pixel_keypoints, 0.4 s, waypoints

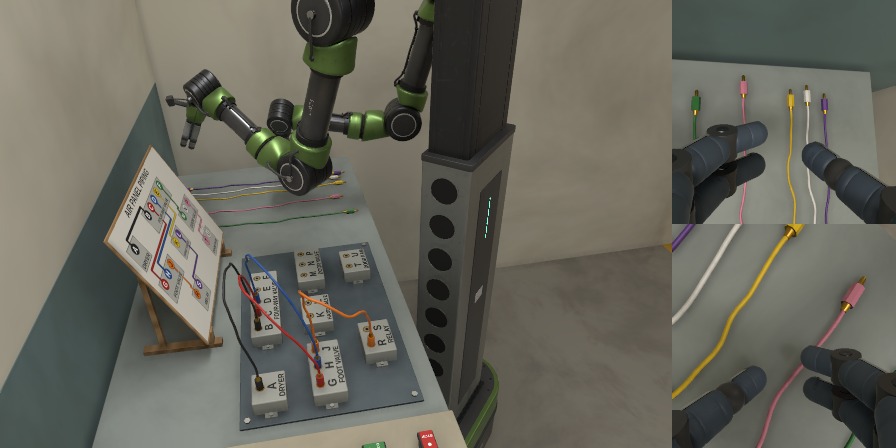R -117 -150 1626, 40 74 55, 71 13 -69, 23, tips 0 -20 146, 12 19 147, -12 20 147. L -424 -245 1481, -40 65 65, -4 -72 69, 23, tips 0 20 145, 12 -19 147, -12 -19 147. Base. Camera 822, -6 -84 -54

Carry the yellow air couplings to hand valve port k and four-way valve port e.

R460386532485418525490419527t500500500i500500500m500500500 L361377594344413578337421570t500501500i500499500m500500500 B500500500
